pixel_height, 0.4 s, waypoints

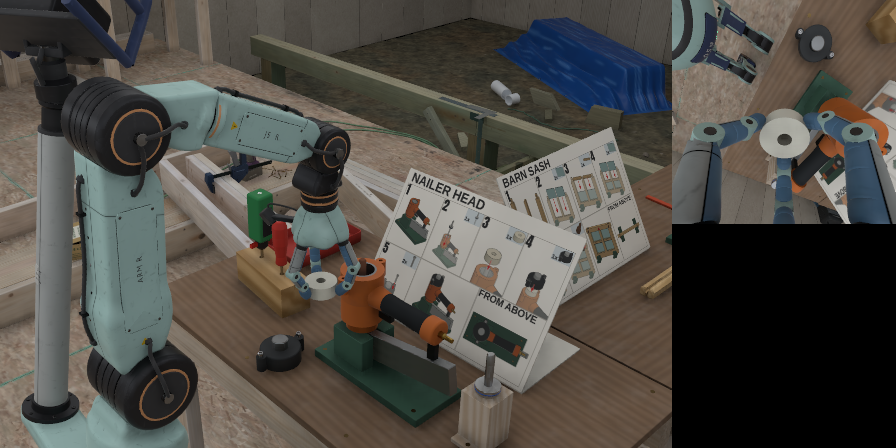R -31 730 1137, 0 100 1, 74 0 67, 48, tips 0 -32 146, 28 17 146, -28 16 146. Base. Camera 971, 0 48 88, 100 1 0

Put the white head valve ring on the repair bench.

R321361079499500500485t500514495i484490494m517490493 B500500500
